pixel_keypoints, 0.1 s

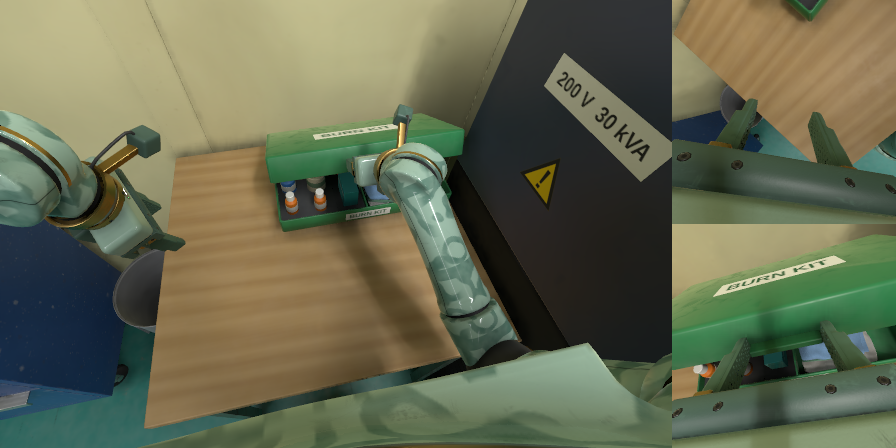R 73 -128 620, -16 -30 94, 98 -16 12, 80. L -256 2 450, 4 22 98, 62 76 -19, 60. Base. Head -11 56. Camera 617, 0 -56 -83

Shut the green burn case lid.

R554423505513415505557406504 L262466499 B500500500 E500500
